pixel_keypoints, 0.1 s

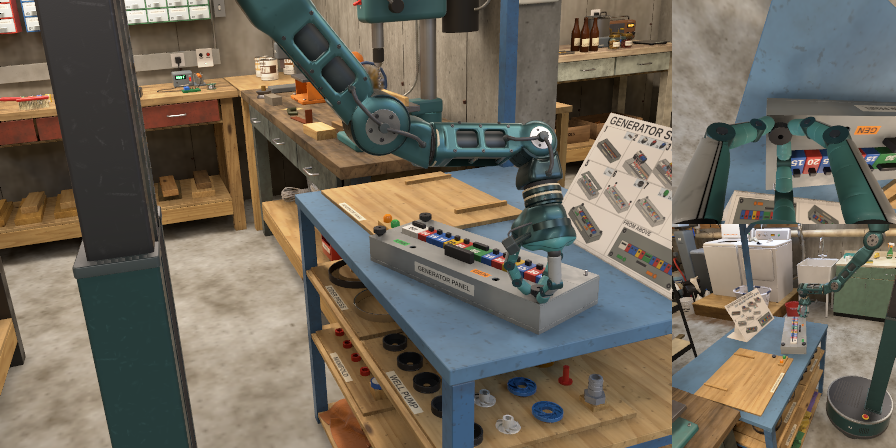R 338 108 1111, 4 88 47, -20 -45 87, 20, tips 0 -22 152, 12 7 152, -16 9 152. Base. Camera 576, -6 -94 -34

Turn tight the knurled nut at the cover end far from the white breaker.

R701501498698600503698587491t500518491i479488486m525485483 B500500500
